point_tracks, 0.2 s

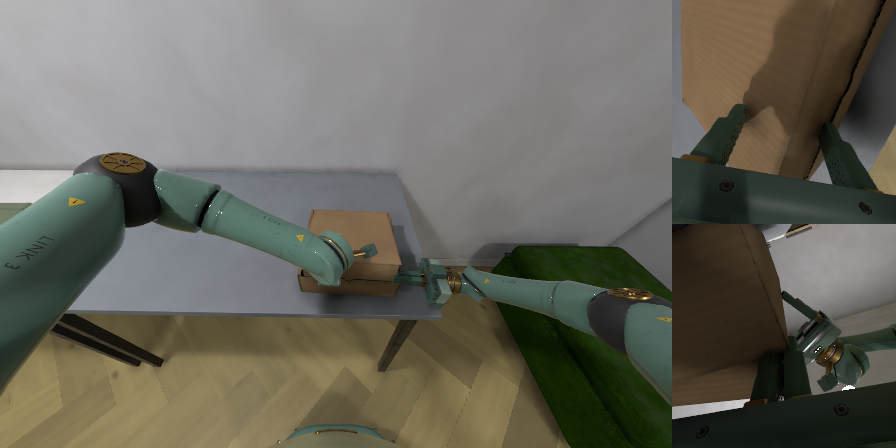R 160 139 589, -100 -9 -4, -3 64 -77, 3. L -9 96 590, 3 19 98, -3 98 -19, 71. Base. Head 0 45. Camera 618, 0 -71 -71
0: (440.6, 279.6, 0.593)
1: (395.2, 272.4, 0.598)
2: (396.8, 279.6, 0.580)
10: (329.1, 258.0, 0.472)
11: (331.2, 277.2, 0.582)
12: (332.3, 242.4, 0.598)
base: (0.000, 0.000, 0.000)
head: (-0.001, 0.786)

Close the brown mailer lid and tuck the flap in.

0: (438.7, 279.5, 0.594)
1: (393.3, 272.2, 0.599)
2: (394.9, 279.7, 0.580)
10: (326.8, 257.7, 0.472)
11: (329.3, 277.0, 0.581)
12: (330.5, 242.1, 0.598)
head: (0.000, 0.785)
